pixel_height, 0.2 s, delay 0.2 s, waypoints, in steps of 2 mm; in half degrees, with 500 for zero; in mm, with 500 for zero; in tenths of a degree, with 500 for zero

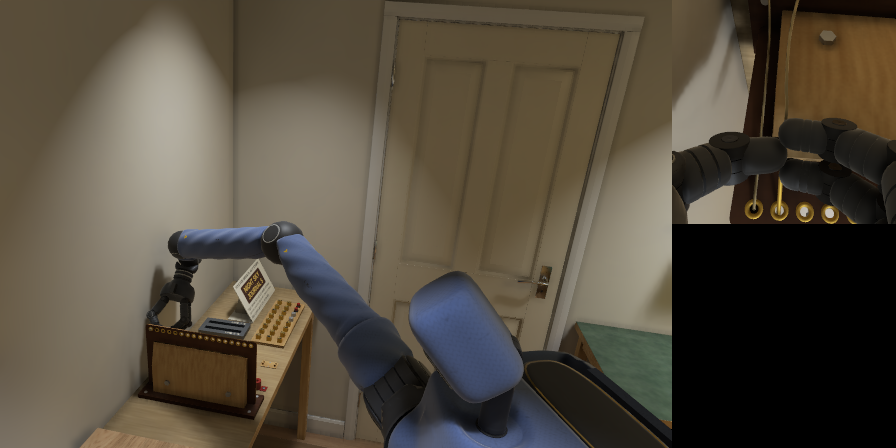R -480 886 1362, -13 71 -69, 98 1 -18, 0, tips 0 -10 158, 15 6 159, -15 8 160. Base. Camera 1073, 2 33 94, 100 -7 0

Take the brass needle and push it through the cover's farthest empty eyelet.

R161327108486500502500t500502499i500499500m500497499 B500500500
